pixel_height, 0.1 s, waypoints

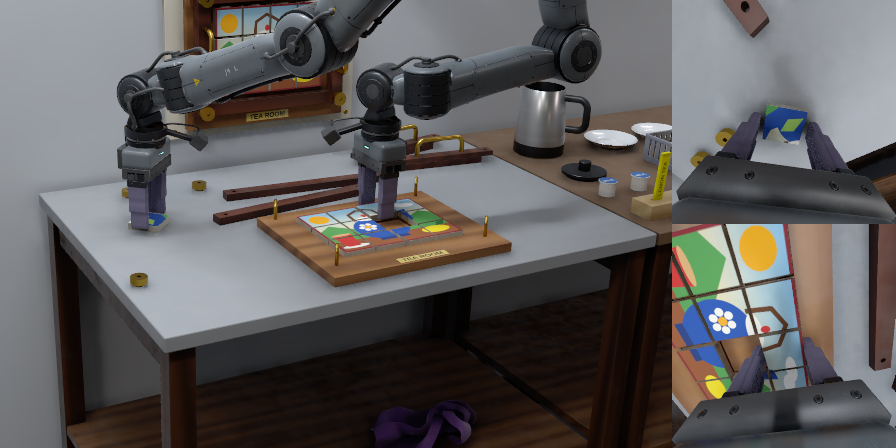R 92 673 1790, 0 100 0, -49 0 87, 52. L -290 685 1749, 0 100 0, -23 0 -97, 64. Base. Camera 707, 1 37 93, 100 -3 0

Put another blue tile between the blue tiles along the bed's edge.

R375205032500500500512 L148213022500501500460 B500501500
